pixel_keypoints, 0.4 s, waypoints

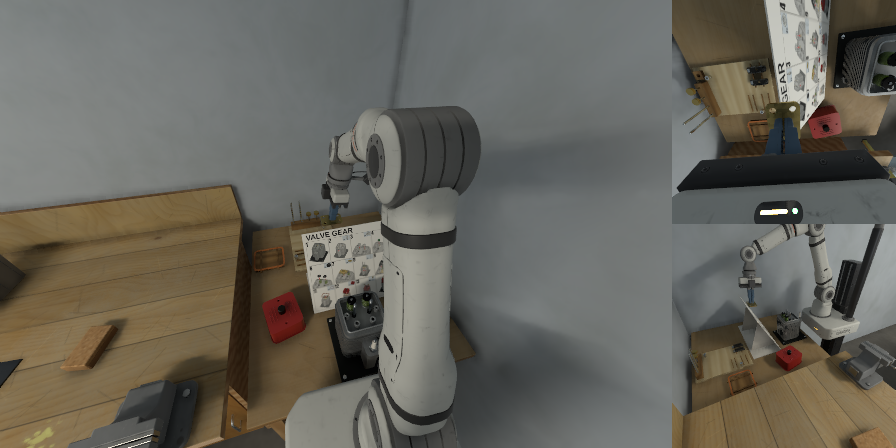R -11 -28 738, -15 74 66, 23 68 -70, 2. Base. Camera 785, 0 -77 -64

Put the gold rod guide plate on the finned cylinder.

R518477391510523394511527402 B500500500
